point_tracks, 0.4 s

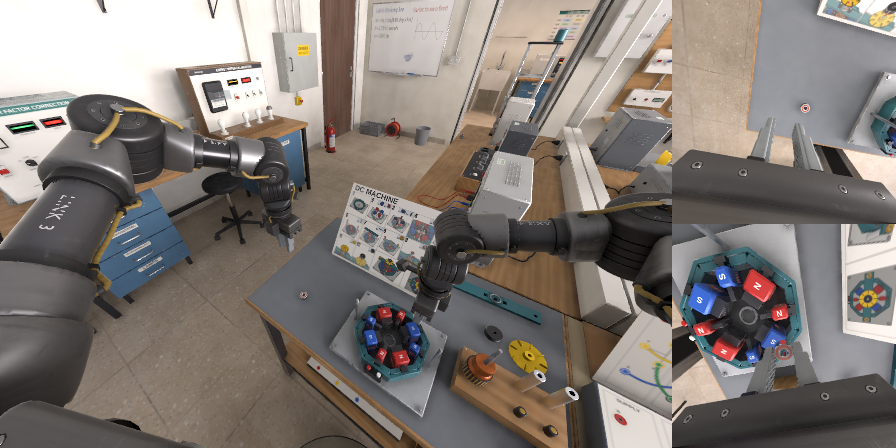R 225 242 603, 0 76 65, 55 -54 64, 25. L -154 65 691, 0 76 65, 82 38 -44, 24. Base. Camera 692, 0 -76 -65
0: (431.1, 287.5, 0.525)
1: (415.9, 319.9, 0.589)
2: (421.1, 306.7, 0.617)
10: (279.0, 213.4, 0.613)
11: (290.5, 247.2, 0.681)
12: (280.1, 241.2, 0.701)
base: (0.000, 0.000, 0.000)

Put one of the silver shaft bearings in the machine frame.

0: (403.1, 300.5, 0.515)
1: (392.7, 327.8, 0.587)
2: (395.7, 321.6, 0.599)
10: (278.9, 213.4, 0.613)
11: (290.4, 247.3, 0.681)
12: (280.0, 241.2, 0.700)
